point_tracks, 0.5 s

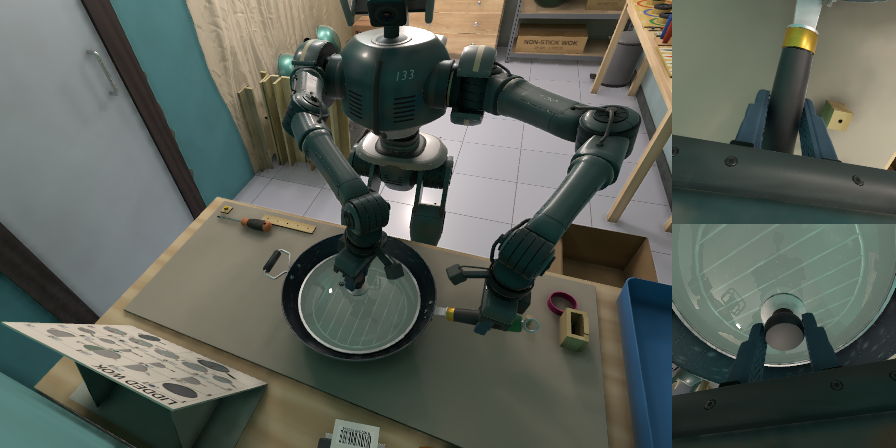R 44 115 765, -4 63 77, -61 60 -52, 36. L 281 184 691, -1 67 74, 39 -68 62, 30. Base. Camera 748, -10 -71 -69
0: (360.9, 243.6, 0.672)
1: (363.3, 268.2, 0.780)
2: (347.9, 285.9, 0.751)
10: (503.8, 284.7, 0.602)
11: (483.2, 308.3, 0.706)
12: (479.7, 330.1, 0.675)
base: (0.000, 0.000, 0.000)

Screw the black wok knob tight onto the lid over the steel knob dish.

0: (360.9, 244.8, 0.674)
1: (365.8, 266.8, 0.785)
2: (346.2, 289.2, 0.749)
10: (503.8, 284.8, 0.602)
11: (483.0, 309.3, 0.704)
12: (479.8, 329.1, 0.676)
